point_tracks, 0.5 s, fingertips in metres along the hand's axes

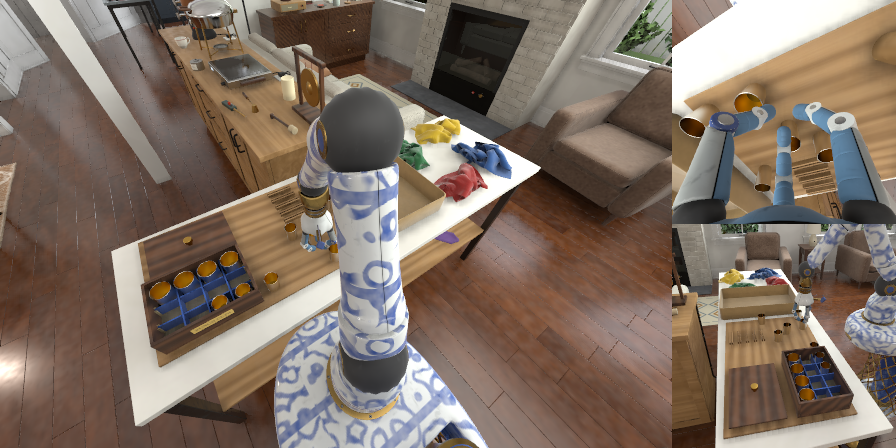R -54 60 798, 0 64 76, -94 -27 23, 24, tips 0 -20 147, 18 10 147, -17 10 147. Base. Camera 756, 0 -64 -77
0: (315.3, 216.8, 0.706)
1: (324.2, 244.6, 0.793)
2: (311.1, 240.6, 0.803)
3 thumb: (0.000, -0.020, 0.147)
4 index: (0.018, 0.010, 0.147)
5 middle: (-0.017, 0.010, 0.147)
base: (0.000, 0.000, 0.000)

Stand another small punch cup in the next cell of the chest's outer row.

0: (326.7, 216.9, 0.730)
1: (334.0, 243.5, 0.818)
2: (321.2, 239.5, 0.828)
3 thumb: (0.000, -0.020, 0.146)
4 index: (0.017, 0.010, 0.147)
